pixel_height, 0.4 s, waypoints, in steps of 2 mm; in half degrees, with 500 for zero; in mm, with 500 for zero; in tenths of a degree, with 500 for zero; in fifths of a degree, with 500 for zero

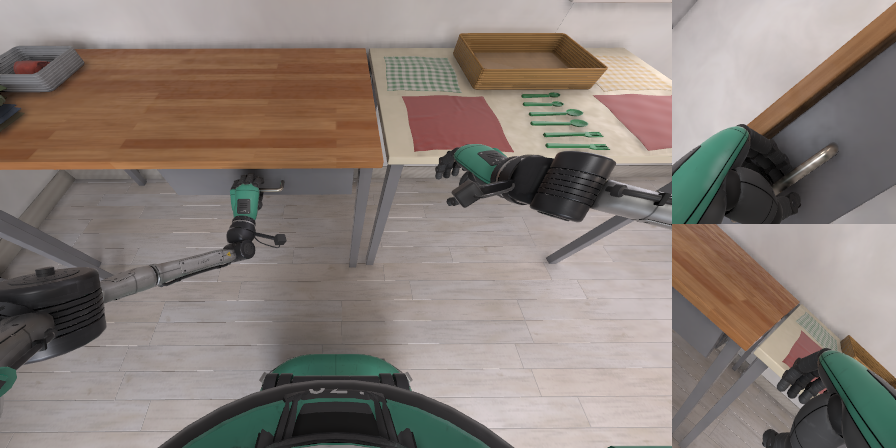R 222 369 331, -4 97 25, -16 -25 95, 44, tips 15 18 125, 21 76 126, 4 76 126, -13 77 122, -28 78 109. L -230 561 501, -1 50 86, -1 86 -50, 16, tips 15 -31 124, 21 -62 125, 4 -62 125, -13 -62 122, -27 -64 109. Base. Head 0 49. Camera 1268, 0 84 55, 100 0 0

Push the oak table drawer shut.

R446186449500500500499t500500500i500500500m500499500r500500500l500500500 L258187355500500500521t500507500i500484501m500485501r500492500l500492500 B500500500 E499499
